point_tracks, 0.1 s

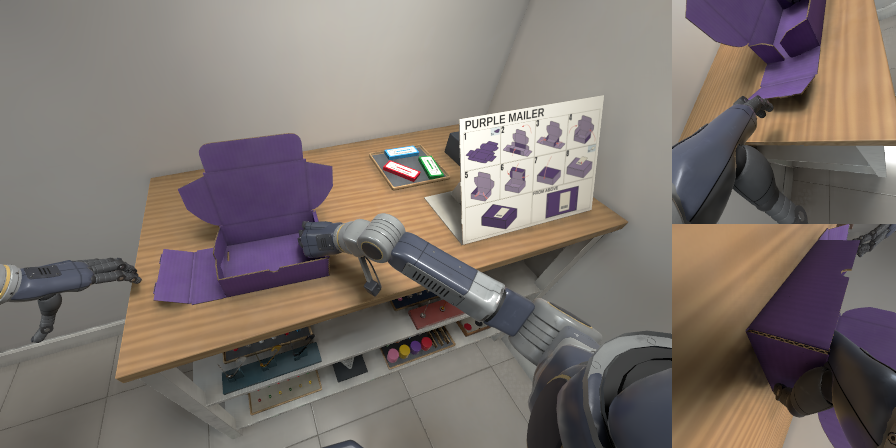R -40 40 723, -6 -11 99, -98 21 -4, 5, tips 13 39 122, 21 59 125, 4 59 124, -12 58 121, -28 59 110. L -468 165 569, -2 72 70, -65 52 -55, 96, tips 17 36 107, 21 -130 107, 4 -130 108, -13 -131 105, -31 -125 83. Base. Head -13 46. Camera 571, 0 -69 -72
0: (319.1, 248.9, 0.604)
1: (323.7, 238.0, 0.723)
2: (313.7, 240.2, 0.722)
3: (0.013, 0.039, 0.122)
4: (0.021, 0.059, 0.125)
5: (0.004, 0.059, 0.124)
6: (-0.012, 0.058, 0.121)
7: (-0.028, 0.059, 0.110)
10: (53.8, 270.6, 0.485)
11: (58.7, 329.3, 0.537)
12: (125.1, 288.7, 0.601)
13: (0.017, 0.036, 0.107)
14: (0.021, -0.130, 0.107)
15: (0.004, -0.130, 0.108)
16: (-0.013, -0.131, 0.105)
17: (-0.031, -0.125, 0.083)
base: (0.000, 0.000, 0.000)
head: (-0.224, 0.805)

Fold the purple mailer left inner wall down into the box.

0: (319.8, 251.7, 0.612)
1: (323.3, 239.8, 0.731)
2: (315.4, 241.5, 0.730)
3: (0.017, 0.055, 0.116)
4: (0.020, 0.051, 0.121)
5: (0.004, 0.057, 0.123)
6: (-0.012, 0.056, 0.120)
7: (-0.028, 0.060, 0.110)
10: (64.7, 273.9, 0.497)
11: (68.4, 331.1, 0.549)
12: (132.5, 291.1, 0.613)
13: (0.015, 0.037, 0.107)
